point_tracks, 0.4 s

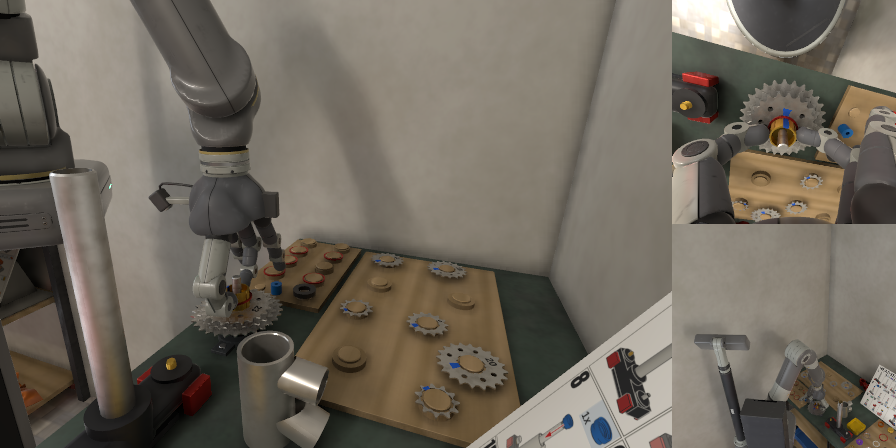R -139 101 507, -1 95 32, 13 -32 94, 32, tips 0 -30 158, 30 115 166, 0 25 160, -30 111 168. Camera 320, 4 -95 -31
0: (229.0, 213.4, 0.469)
1: (228.6, 304.8, 0.482)
2: (243.0, 286.1, 0.531)
3: (0.000, -0.030, 0.158)
4: (0.030, 0.115, 0.166)
5: (0.000, 0.025, 0.160)
6: (-0.030, 0.111, 0.168)

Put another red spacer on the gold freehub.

0: (229.5, 219.0, 0.471)
1: (229.5, 309.2, 0.486)
2: (243.1, 291.2, 0.532)
3: (0.000, -0.029, 0.158)
4: (0.030, 0.116, 0.166)
5: (0.000, 0.024, 0.160)
6: (-0.030, 0.110, 0.168)
